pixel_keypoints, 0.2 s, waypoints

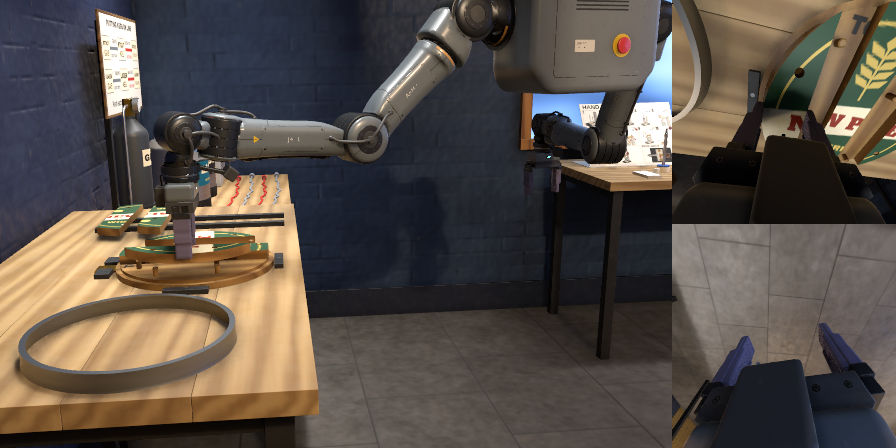R 664 -112 2158, 2 97 23, 93 -10 35, 94. L -273 42 1215, 1 97 24, -10 -24 97, 56. Base. Camera 1208, -2 -97 -23

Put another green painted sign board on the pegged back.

R705392500 L346437495352527492349541499 B500500500
